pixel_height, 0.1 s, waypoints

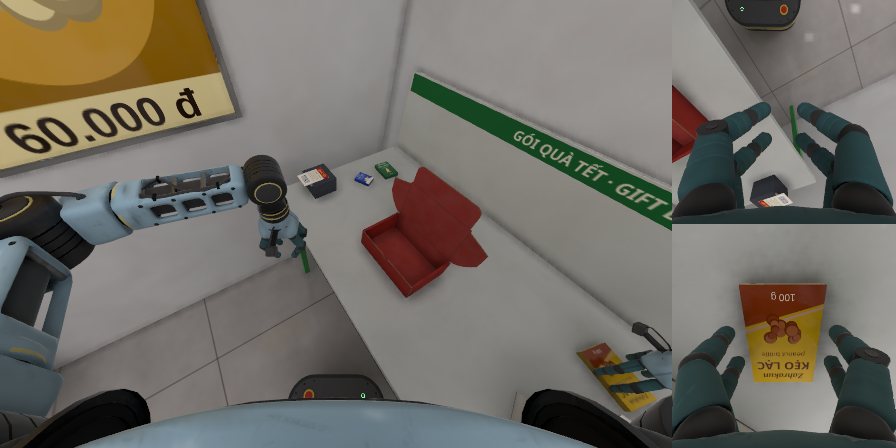R 723 670 51, 0 100 0, 96 0 28, 94, tips 19 -57 133, 19 53 133, -19 54 133, -19 -53 133. L -125 483 301, 0 100 1, -100 0 -1, 25, tips 19 21 131, 19 -21 131, -19 -21 131, -19 21 131. Base. Head 0 52. Camera 711, 0 79 61, 100 0 0

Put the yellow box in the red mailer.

R616373018501501501513t500495498i500508497m500508497r500491497 L285246228500500500501t500500500i500499500m500500500r500500500 B500500500 E495499
